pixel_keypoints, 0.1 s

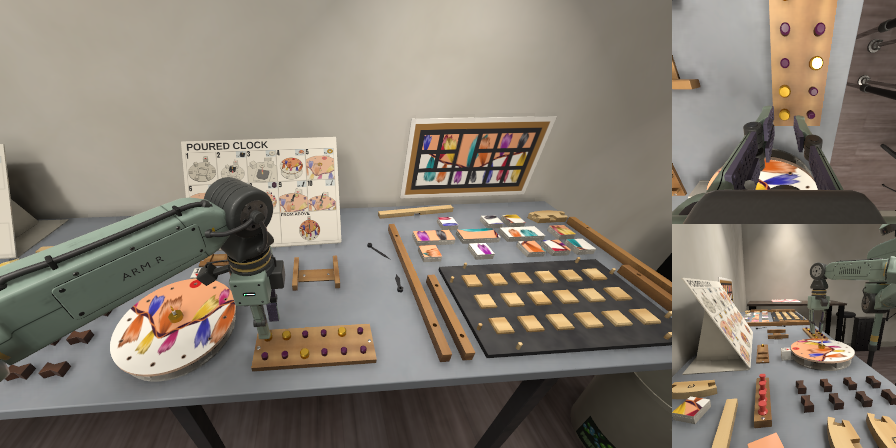R -132 182 512, 0 83 55, 7 55 -83, 25. Base. Camera 1364, 0 -83 -55

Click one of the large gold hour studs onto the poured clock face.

R418577504 B500500500
